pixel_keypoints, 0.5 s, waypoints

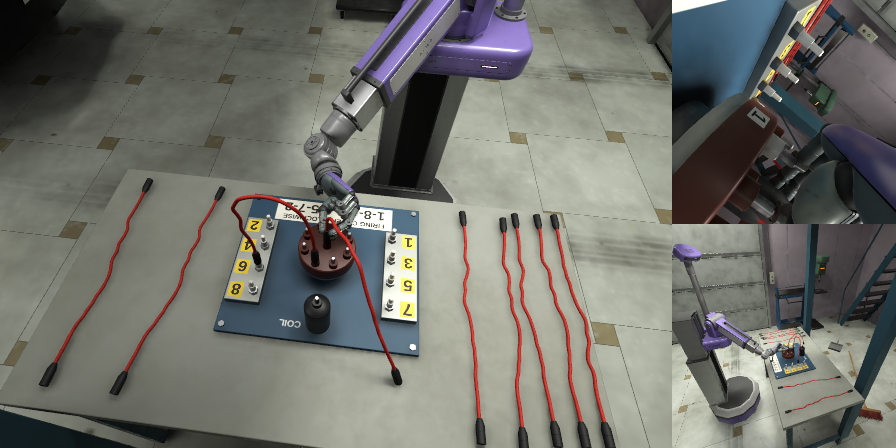R -13 16 844, -39 76 -52, 92 32 -22, 7, tips 10 34 122, 24 57 122, 6 55 124, -8 29 64, -17 31 56. Base. Camera 823, 2 -57 -82

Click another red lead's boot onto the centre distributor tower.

R509454509486512511495516513t517557451i492467481m497465474r500500499l500500500 B500500500
